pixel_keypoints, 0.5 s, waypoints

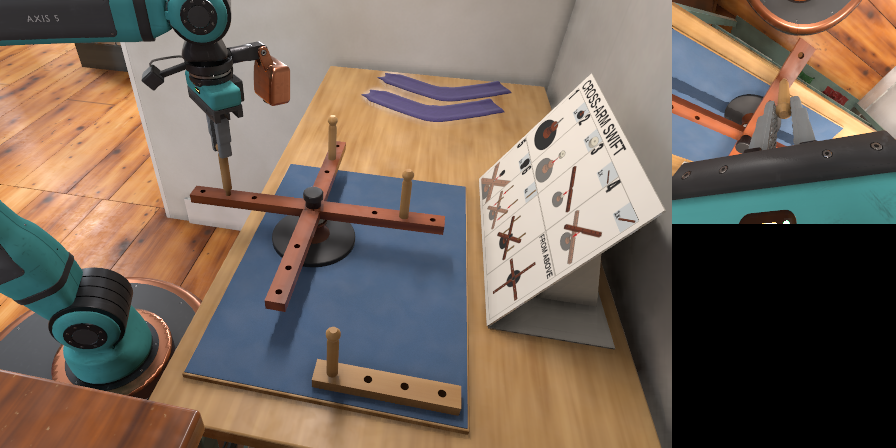R -194 -131 808, -2 77 64, -56 -54 63, 17. Camera 609, 2 -77 -64

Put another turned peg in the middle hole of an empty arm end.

R376293509390398512383386505
